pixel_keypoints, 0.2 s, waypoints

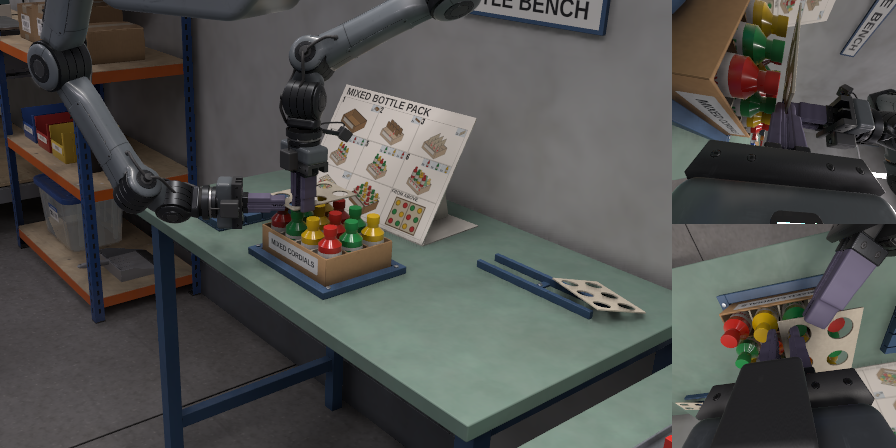R -64 -41 1623, -2 93 37, -61 -31 73, 18. L -113 -42 1646, 100 1 5, 3 -92 -38, 2. Base. Camera 704, 3 -93 -37

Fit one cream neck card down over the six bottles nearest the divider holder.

R467372498472464498461455498 L383466500443462501443473499 B500500500
